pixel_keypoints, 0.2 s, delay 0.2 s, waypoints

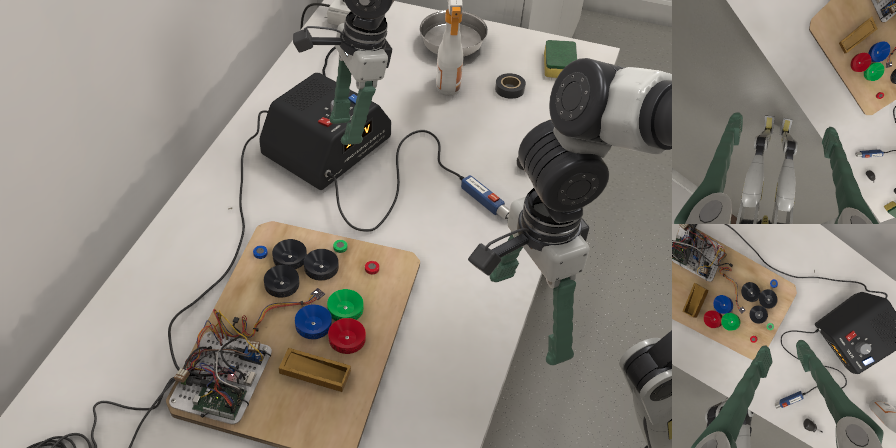R 17 -160 1415, -15 72 68, -34 -68 65, 40. L 242 109 1093, 3 68 73, -37 -67 64, 124. Camera 1169, -3 -68 -73

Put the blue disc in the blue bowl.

R482317518467423512456389512 L706533500664568500723695500
